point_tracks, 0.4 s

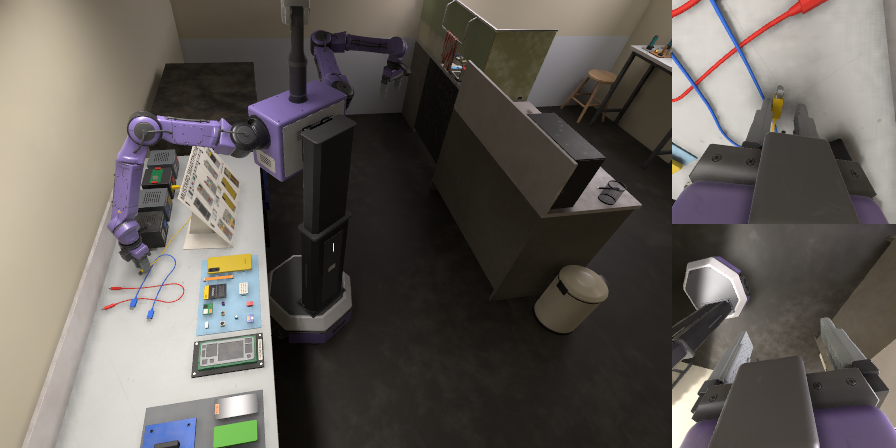R 258 -634 1816, -6 70 71, 69 -49 54, 94. L -711 155 1388, -6 70 71, -85 -41 33, 32. Base. Camera 1154, 6 -70 -71
0: (392.7, 66.6, 1.730)
1: (381.2, 95.0, 1.785)
2: (395.7, 87.9, 1.846)
10: (131.4, 243.4, 1.303)
11: (137.3, 261.8, 1.397)
12: (146.9, 268.1, 1.380)
base: (0.000, 0.000, 0.000)

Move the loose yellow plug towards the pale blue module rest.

0: (392.7, 66.6, 1.731)
1: (381.1, 95.0, 1.785)
2: (395.7, 87.9, 1.846)
10: (129.2, 241.1, 1.303)
11: (135.2, 259.7, 1.397)
12: (144.8, 265.9, 1.380)
